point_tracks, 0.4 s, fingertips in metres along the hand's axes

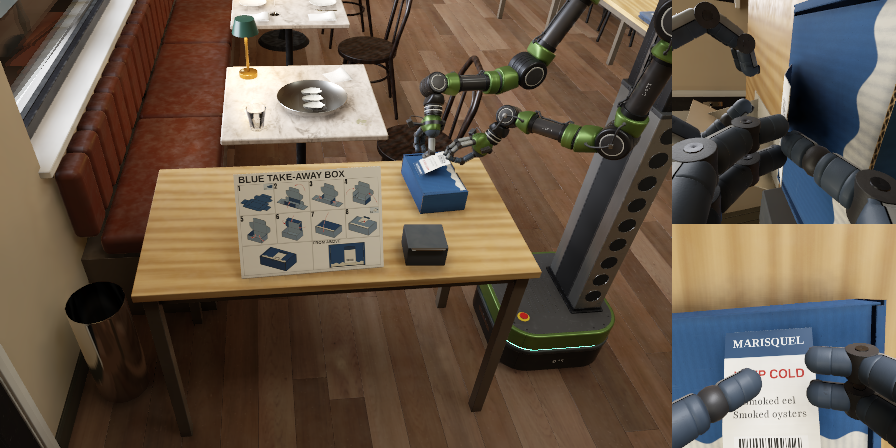R 294 -236 1907, -18 79 59, -19 -62 76, 25, tips 0 -22 130, 12 21 131, -12 20 131. L 389 -232 1912, -94 34 6, 29 69 66, 0, tips 0 7 145, 12 -6 146, -12 -5 146. Base. Camera 1173, 3 -76 -65
0: (430.6, 122.7, 1.836)
1: (423.0, 157.5, 1.889)
2: (418.8, 150.6, 1.924)
3 thumb: (0.000, -0.022, 0.130)
4 index: (0.012, 0.021, 0.131)
5 middle: (-0.012, 0.020, 0.131)
10: (481.5, 143.2, 1.905)
11: (448.6, 157.5, 1.918)
12: (447.7, 153.0, 1.905)
13 thumb: (0.000, 0.007, 0.145)
14 index: (0.012, -0.006, 0.146)
15 middle: (-0.012, -0.005, 0.146)
base: (0.000, 0.000, 0.000)

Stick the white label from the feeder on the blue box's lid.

0: (429.8, 138.0, 1.856)
1: (422.2, 172.1, 1.909)
2: (418.1, 165.0, 1.944)
4 index: (0.012, 0.020, 0.131)
5 middle: (-0.012, 0.021, 0.131)
10: (481.6, 145.7, 1.912)
11: (449.3, 161.4, 1.930)
12: (448.1, 157.0, 1.917)
13 thumb: (0.000, -0.006, 0.139)
14 index: (0.012, 0.005, 0.140)
15 middle: (-0.012, 0.008, 0.139)
